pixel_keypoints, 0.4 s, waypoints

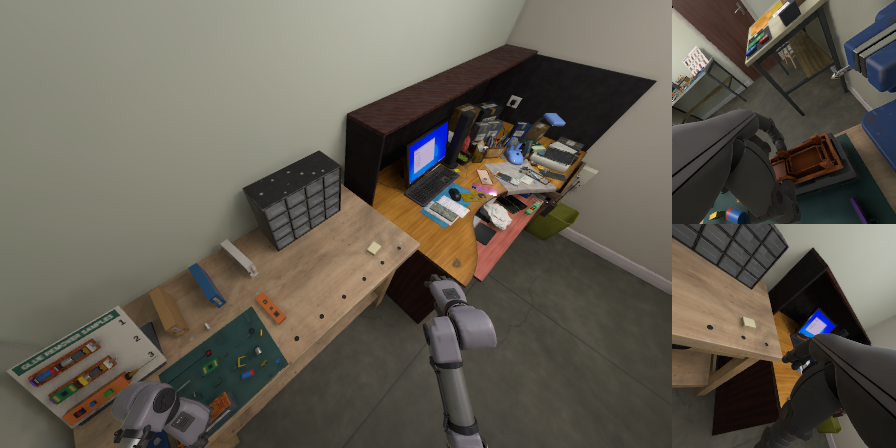R 309 240 696, 21 52 83, -7 -84 54, 96, tips 15 -12 123, 26 105 124, 5 106 125, -16 106 122, -40 102 103. L -390 573 650, -6 51 86, -81 -52 25, 21, tips 15 -22 109, 23 -70 110, 5 -45 63, -12 -42 56, -28 -40 51. Base. Camera 1804, 0 -62 -79

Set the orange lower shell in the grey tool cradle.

R605598500t500500500i500500500r500500500 L345811505364789501369798507t503482494i499517492m500500500r500500500l500501501 B500500500
